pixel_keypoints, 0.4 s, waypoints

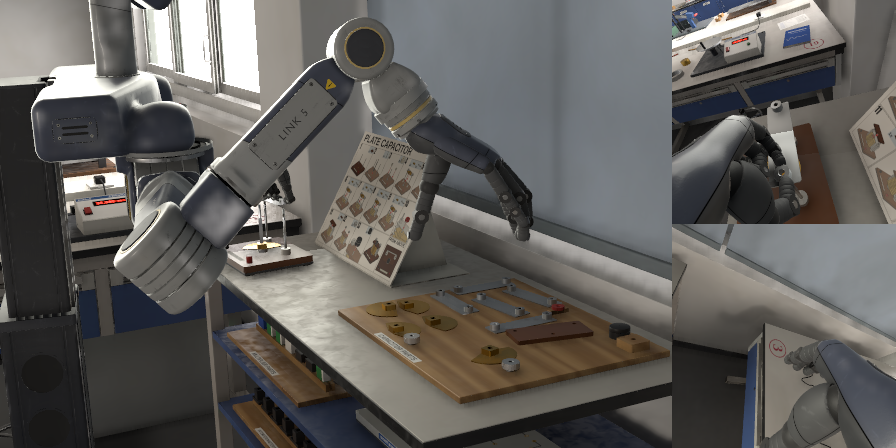R 149 5 1166, 5 97 24, 100 -4 -5, 96, tips 15 -12 123, 21 106 124, 4 106 125, -13 107 122, -28 104 102. L -119 -45 2331, 31 85 41, 61 15 -78, 5, tips 17 -32 107, 18 -60 108, 6 -45 65, -10 -42 58, -21 -42 52. Base. Camera 651, -5 -97 -24

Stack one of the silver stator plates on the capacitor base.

Rt500500500 L431403502449474502445473500t500497498i501505497m500500500r500500500l500500499 B500500500
